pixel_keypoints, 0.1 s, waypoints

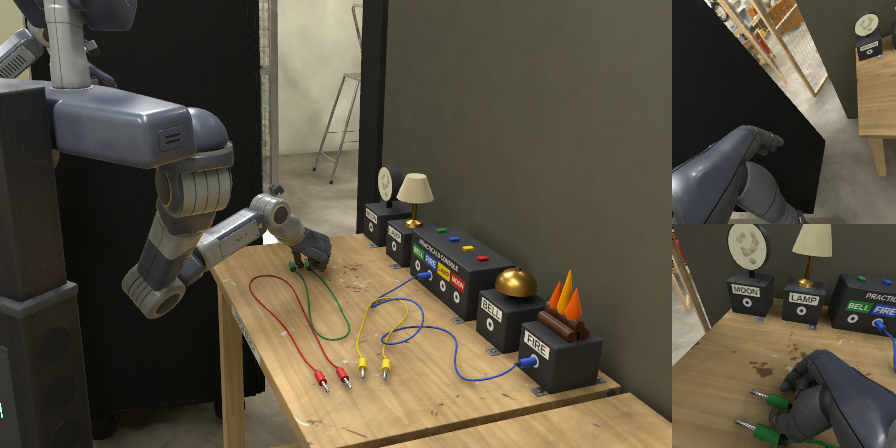R -63 95 1724, -15 65 74, 98 -2 21, 14, tips 15 26 124, 15 68 125, 6 43 74, -10 40 66, -21 39 60. L -547 -249 1685, -2 94 33, -51 27 -82, 96, tips 15 12 123, 21 -106 124, 4 -106 125, -13 -107 122, -28 -104 102. Base. Camera 676, 2 -94 -33

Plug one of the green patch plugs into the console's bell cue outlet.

R479511501464560501481559501t500500500i500500500m500501499r500500500l500500500 L262262500247346500285334500 B500500500
